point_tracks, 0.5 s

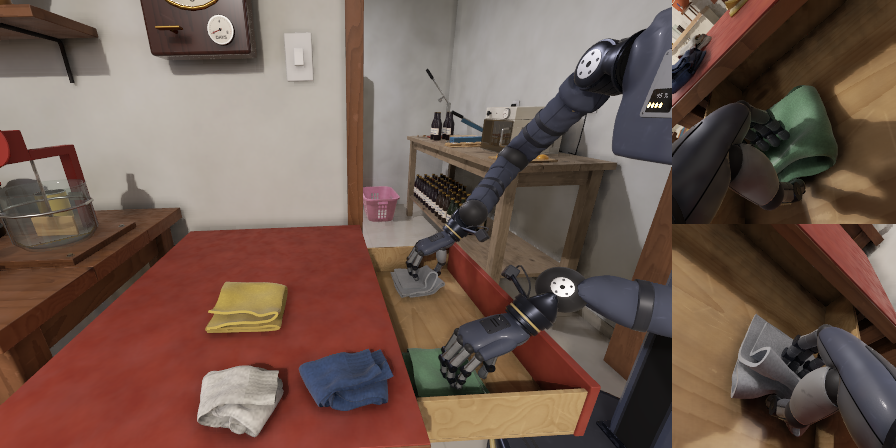R 258 151 889, -8 94 34, -100 -6 -7, 34, tips 15 23 124, 21 72 125, 5 73 125, -13 70 122, -28 72 109. L 242 274 572, -11 93 34, 99 9 8, 51, tips 15 -14 124, 21 -80 126, 4 -80 126, -12 -81 121, -28 -82 109. Base. Camera 1161, -3 -94 -35
0: (431.9, 237.1, 0.848)
1: (433.2, 275.6, 0.891)
2: (414.9, 274.7, 0.888)
3: (0.015, 0.023, 0.124)
4: (0.021, 0.072, 0.125)
5: (0.005, 0.073, 0.125)
6: (-0.013, 0.070, 0.122)
7: (-0.028, 0.072, 0.109)
10: (482.4, 316.5, 0.532)
11: (483.0, 370.9, 0.575)
12: (446.3, 368.9, 0.570)
13: (0.015, -0.014, 0.124)
14: (0.021, -0.080, 0.126)
15: (0.004, -0.080, 0.126)
16: (-0.012, -0.081, 0.121)
17: (-0.028, -0.082, 0.109)
base: (0.000, 0.000, 0.000)

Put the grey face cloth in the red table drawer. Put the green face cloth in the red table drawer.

0: (432.9, 236.5, 0.847)
1: (436.9, 275.0, 0.891)
2: (414.7, 274.3, 0.887)
3: (0.015, 0.016, 0.125)
4: (0.021, 0.078, 0.125)
5: (0.004, 0.078, 0.126)
6: (-0.013, 0.077, 0.122)
7: (-0.027, 0.081, 0.109)
10: (474.0, 316.6, 0.532)
11: (475.4, 371.1, 0.575)
12: (438.3, 369.1, 0.569)
13: (0.015, -0.013, 0.124)
14: (0.021, -0.080, 0.125)
15: (0.005, -0.081, 0.126)
17: (-0.028, -0.083, 0.109)
